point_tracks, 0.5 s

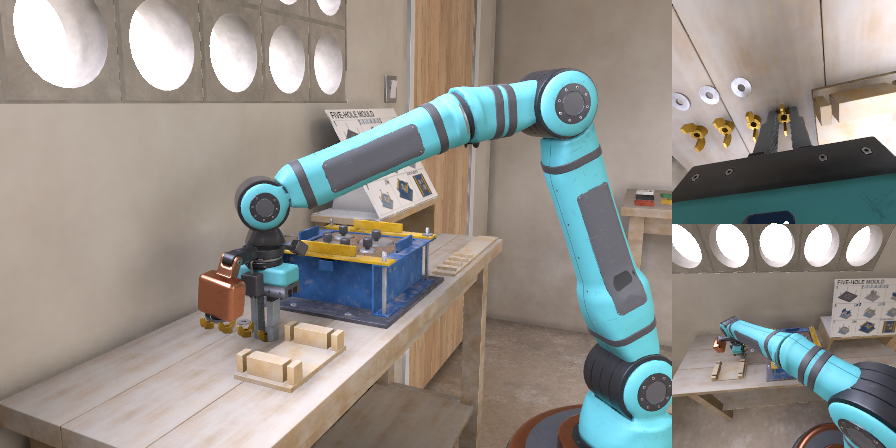R -119 185 1004, 1 98 20, 88 8 -46, 17. Camera 385, -1 -98 -20
0: (262.9, 263.2, 0.980)
1: (256.5, 329.3, 1.012)
2: (274.3, 332.8, 0.995)

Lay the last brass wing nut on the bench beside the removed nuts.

0: (263.0, 263.4, 0.981)
1: (252.8, 328.6, 1.017)
2: (278.3, 333.7, 0.993)
